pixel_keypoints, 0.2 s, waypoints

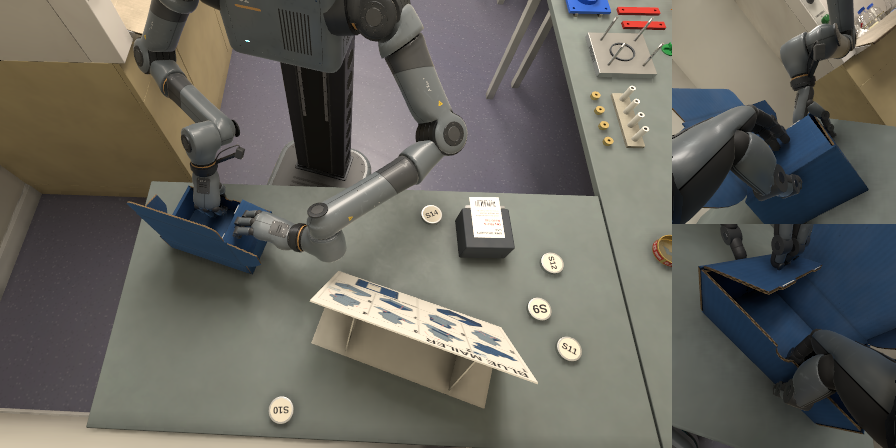R -313 -50 1128, 4 24 97, -16 96 -23, 0, tips 17 37 123, 24 52 123, 6 50 123, -13 47 120. L -199 14 1014, -54 19 82, 79 44 42, 48, tips 17 -15 123, 26 -79 125, 6 -78 124, -15 -79 121. Base. Camera 1020, -1 -41 -91

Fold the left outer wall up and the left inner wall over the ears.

R372453507388465508387480506t504526488i499489495m500494497r500499499 L440497507430518505408501509t500499500i500501500m500499500r500500500 B500500500
